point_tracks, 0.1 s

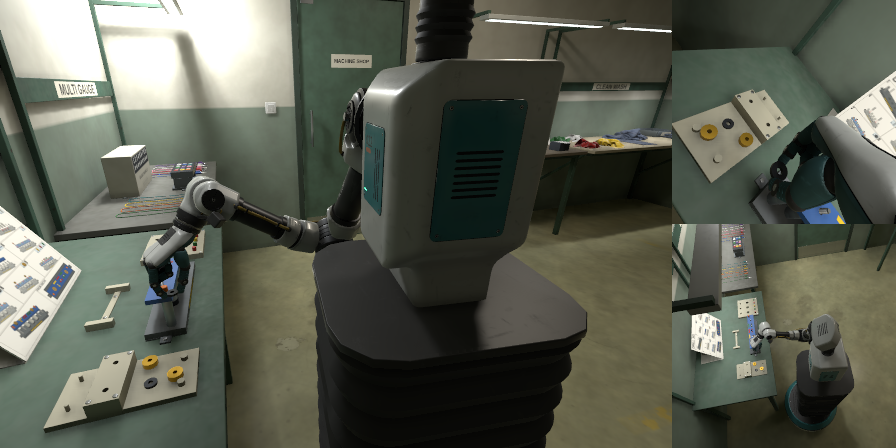R -356 144 737, -1 93 37, -76 24 -61, 7, tips 15 32 125, 16 64 125, 7 44 64, -10 41 57, -21 41 52. Base. Camera 555, 0 -93 -38
0: (161.0, 239.1, 0.692)
1: (177.8, 287.0, 0.745)
2: (164.5, 291.5, 0.728)
3: (0.015, 0.032, 0.125)
4: (0.016, 0.064, 0.125)
5: (0.007, 0.044, 0.064)
6: (-0.010, 0.041, 0.057)
7: (-0.021, 0.041, 0.052)
base: (0.000, 0.000, 0.000)

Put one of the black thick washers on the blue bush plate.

0: (160.5, 225.9, 0.738)
1: (174.8, 272.6, 0.788)
2: (165.5, 275.2, 0.777)
3: (0.016, 0.044, 0.121)
4: (0.017, 0.052, 0.122)
5: (0.007, 0.045, 0.063)
6: (-0.011, 0.042, 0.057)
7: (-0.021, 0.040, 0.052)
